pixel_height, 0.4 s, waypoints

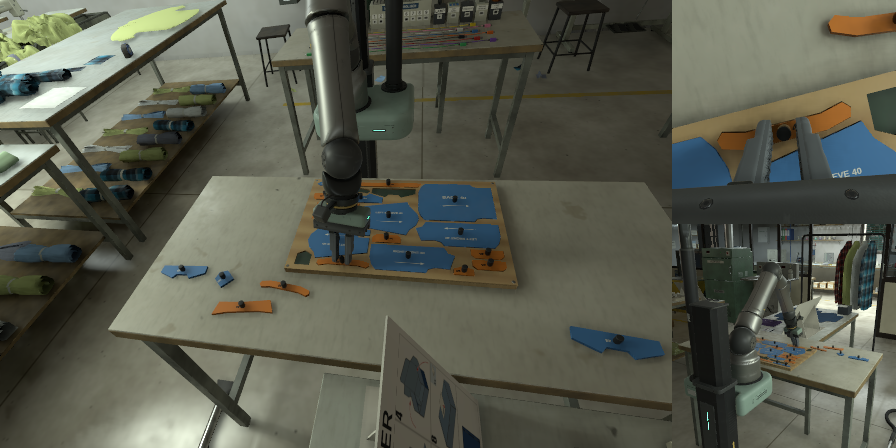R -58 580 475, -11 95 -30, -94 0 34, 19. Base. Camera 616, -9 71 70, 99 12 0

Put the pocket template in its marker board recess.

R341255040500500500514 B500500500
